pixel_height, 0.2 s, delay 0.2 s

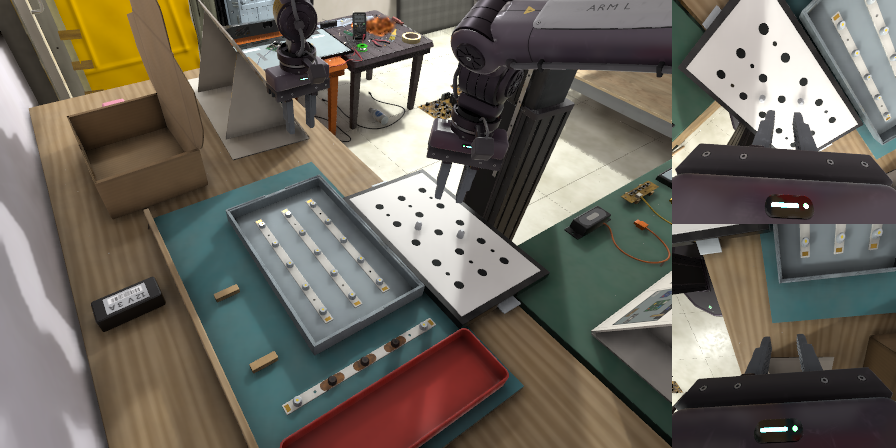R -64 474 752, 0 100 0, -85 0 -53, 34. L 201 474 547, -6 100 -3, -97 -5 22, 24. Base. Camera 593, 1 71 70, 100 -2 0

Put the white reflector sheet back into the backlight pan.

R299123120 L447202096500500499544 B500500500
